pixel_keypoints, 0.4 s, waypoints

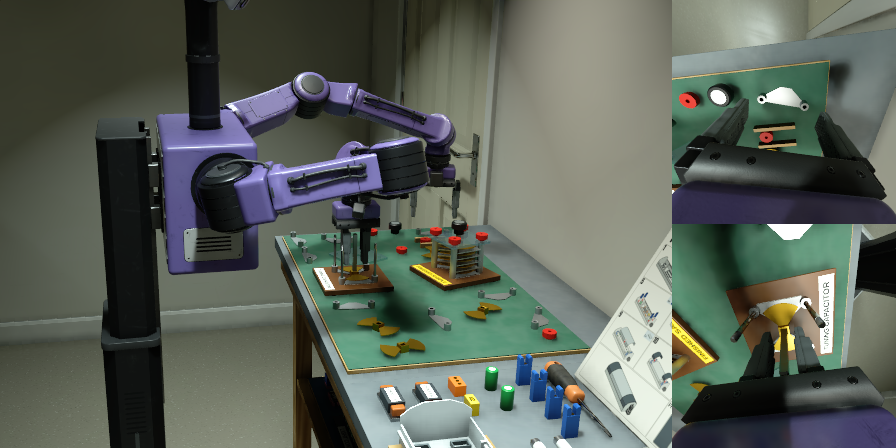R 41 72 1776, -2 95 30, -98 5 -21, 30. L 251 -31 2107, -2 95 30, 100 4 -7, 94. Base. Camera 673, 2 -95 -30

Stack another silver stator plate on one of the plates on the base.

R525413484 L599413500 B500500500
